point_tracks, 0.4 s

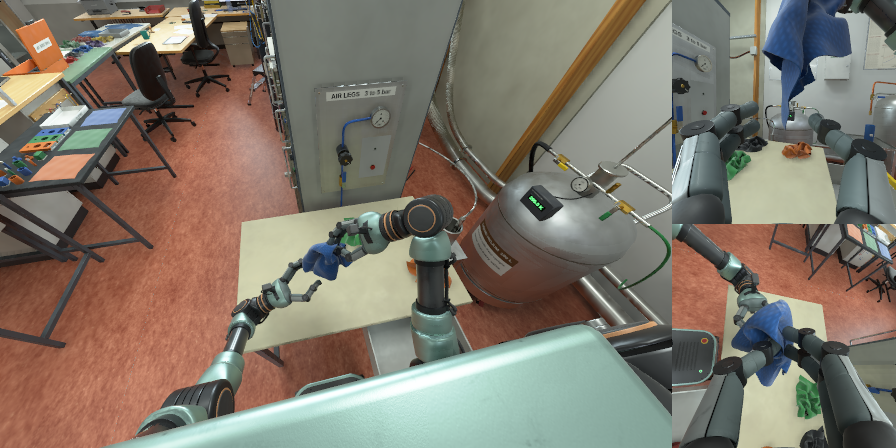R 1 49 564, -70 27 66, -18 -96 21, 0, tips 0 -10 147, 12 6 148, -12 6 148. L -74 152 703, 84 -54 -1, 44 71 -55, 55, tips 0 36 145, 12 -36 146, -12 -35 147. Base. Head -12 52. Camera 1689, 0 -61 -79
0: (375.1, 230.5, 0.484)
1: (336.1, 246.9, 0.562)
2: (334.6, 238.9, 0.566)
3: (0.000, -0.010, 0.147)
4: (0.012, 0.006, 0.148)
5: (-0.012, 0.006, 0.148)
10: (277.8, 293.6, 0.704)
11: (315.6, 283.1, 0.683)
12: (306.2, 262.9, 0.723)
13: (0.000, 0.036, 0.145)
14: (0.012, -0.036, 0.146)
15: (-0.012, -0.035, 0.147)
base: (0.000, 0.000, 0.000)
head: (-0.209, 0.909)

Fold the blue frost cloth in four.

0: (375.2, 230.5, 0.484)
1: (336.2, 246.9, 0.562)
2: (334.7, 238.9, 0.566)
3: (0.000, 0.018, 0.130)
4: (0.012, -0.017, 0.136)
5: (-0.012, -0.016, 0.136)
10: (285.6, 288.9, 0.704)
11: (323.8, 278.3, 0.682)
12: (313.8, 258.2, 0.724)
head: (-0.206, 0.909)
